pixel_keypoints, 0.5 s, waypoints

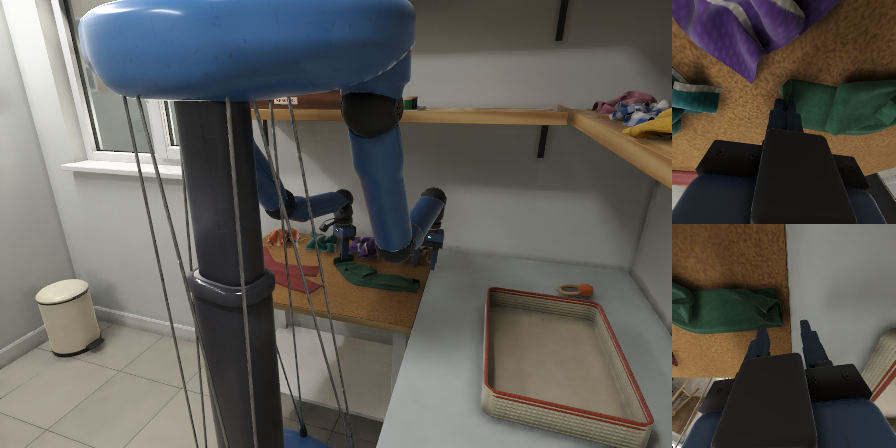R 290 132 1329, -5 93 36, 97 13 -20, 45. L 31 121 1550, 3 95 32, 39 28 -88, 5. Base. Camera 1460, -2 -94 -35

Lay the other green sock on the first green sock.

R591508500 L509492473510538480509537473 B500500500
